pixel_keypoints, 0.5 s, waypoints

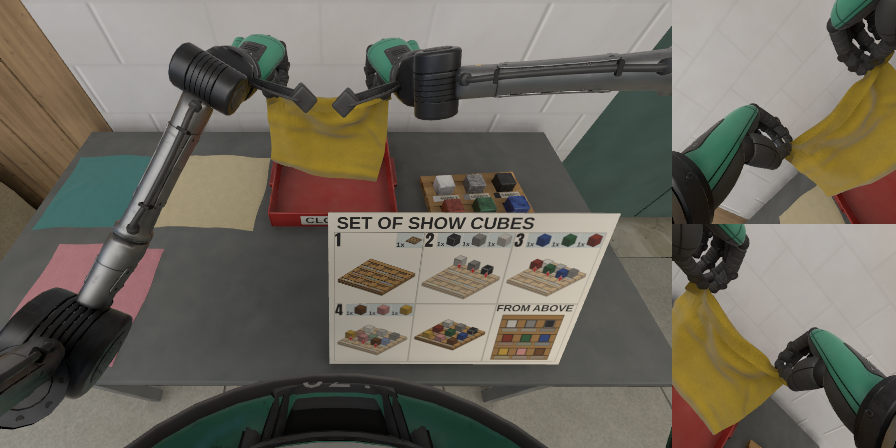R 74 -234 554, 1 10 100, -26 -96 10, 0, tips 15 49 121, 22 54 125, 4 54 125, -12 50 122, -28 52 109. L -103 -238 550, -1 10 100, -24 97 -10, 0, tips 15 -44 121, 21 -56 125, 5 -53 124, -12 -51 122, -27 -53 109. Base. Head 0 54. Camera 623, 0 -58 -82

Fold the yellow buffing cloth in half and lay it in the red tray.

R550235500t503516492i498487494m500493497r500500500l500501500 L426229500t502482491i499514494m500506498r500499500l499499500 B500500500 E499500
